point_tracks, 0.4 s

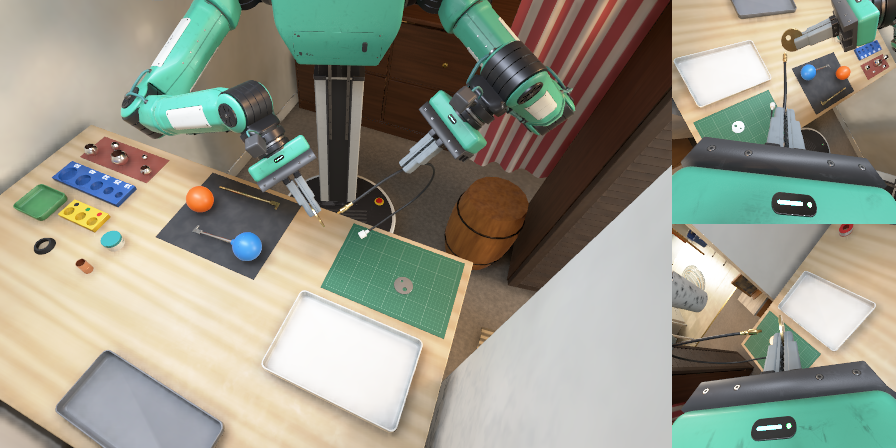R -44 -29 663, 53 81 25, -84 54 1, 3. L 132 -108 651, -65 56 52, -45 -83 33, 3. Base. Camera 842, 0 -58 -81
0: (274.0, 150.6, 0.633)
1: (316.5, 203.7, 0.663)
2: (306.1, 210.4, 0.663)
10: (463.4, 115.4, 0.589)
11: (404.8, 158.2, 0.655)
12: (411.4, 168.0, 0.647)
base: (0.000, 0.000, 0.000)

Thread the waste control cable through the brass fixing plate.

0: (274.1, 150.6, 0.633)
1: (316.0, 204.0, 0.663)
2: (306.8, 210.0, 0.663)
10: (458.3, 117.7, 0.588)
11: (400.7, 161.2, 0.653)
12: (406.5, 169.8, 0.647)
